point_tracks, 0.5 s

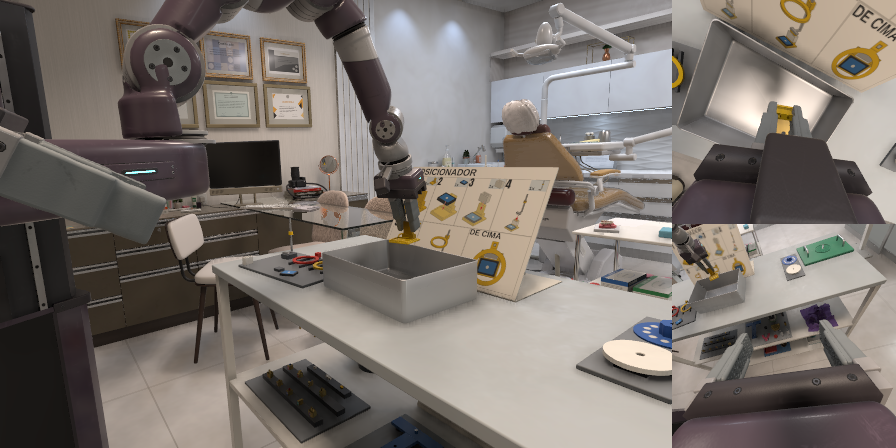R -141 -14 281, 76 38 53, 51 16 -85, 94. L 158 0 902, 26 87 41, 77 7 -63, 21. Base. Camera 320, -4 -98 -17
0: (-105.6, 109.8, 0.217)
1: (121.8, 193.7, 0.329)
2: (135.8, 214.4, 0.232)
10: (396.4, 172.4, 0.852)
11: (415.6, 223.6, 0.889)
12: (399.1, 222.3, 0.915)
base: (0.000, 0.000, 0.000)

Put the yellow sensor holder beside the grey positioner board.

0: (-107.1, 109.7, 0.217)
1: (120.8, 193.5, 0.329)
2: (134.3, 214.0, 0.232)
10: (396.1, 172.2, 0.852)
11: (411.2, 223.1, 0.895)
12: (402.6, 222.4, 0.908)
base: (-0.071, -0.056, 0.263)
